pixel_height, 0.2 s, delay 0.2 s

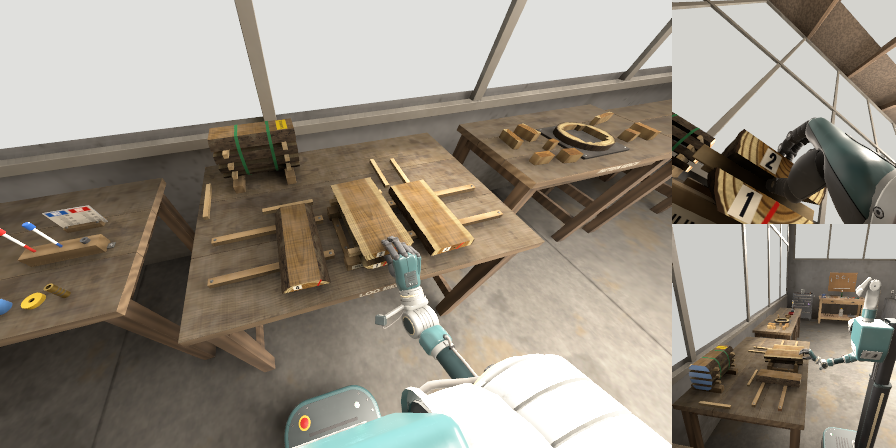R 145 533 374, -28 11 95, -4 -99 10, 22, tips 17 14 125, 22 50 122, 6 51 119, -10 43 56, -22 42 51. Base. Head -15 50. Camera 649, 0 77 64, 100 0 0

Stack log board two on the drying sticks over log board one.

R385243113498500499502t500498500i500501500m500501500r500500500l500500500 B500500500 E500500
